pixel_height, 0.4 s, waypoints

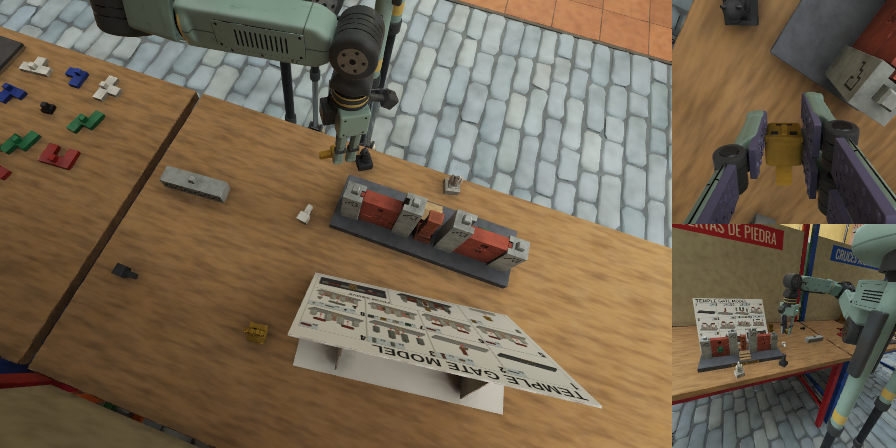R 41 601 398, -2 100 -2, 23 -2 -97, 23. Base. Camera 761, 4 93 36, 100 -5 0

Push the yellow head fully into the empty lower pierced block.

R374144142499440502492 B500500500
